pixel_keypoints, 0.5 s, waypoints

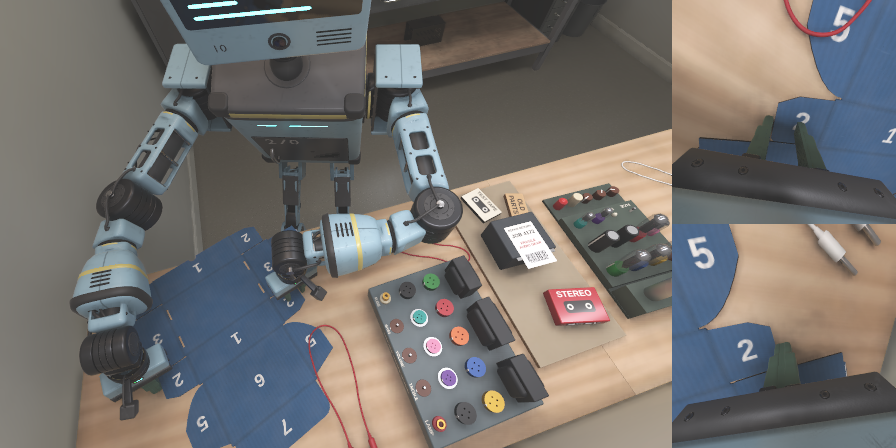R -407 366 705, -5 69 72, -81 40 -44, 0. L -107 175 806, -6 56 83, -81 46 -37, 31. Base. Camera 795, -3 -50 -86

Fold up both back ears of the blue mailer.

R294674543322698543313706545 L449549529444587527459575522 B500500500
